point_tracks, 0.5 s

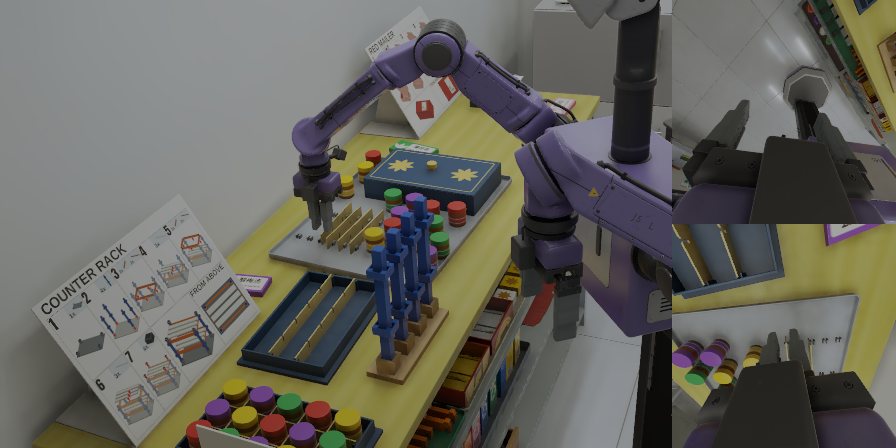R -30 -1 1890, 10 86 49, -90 -14 42, 17. L 282 112 1140, 10 86 49, -21 -47 86, 94. Base. Camera 1035, -11 -86 -49
0: (315.2, 174.1, 1.831)
1: (328.7, 223.7, 1.882)
2: (313.8, 221.4, 1.898)
10: (548.3, 229.6, 1.080)
11: (529.5, 284.4, 1.189)
12: (565.4, 331.7, 1.091)
base: (0.000, 0.000, 0.000)

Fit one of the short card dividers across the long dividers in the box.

0: (328.9, 152.7, 1.953)
1: (341.2, 199.9, 2.004)
2: (327.1, 197.8, 2.020)
10: (548.2, 229.7, 1.080)
11: (529.4, 284.5, 1.189)
12: (565.4, 331.8, 1.091)
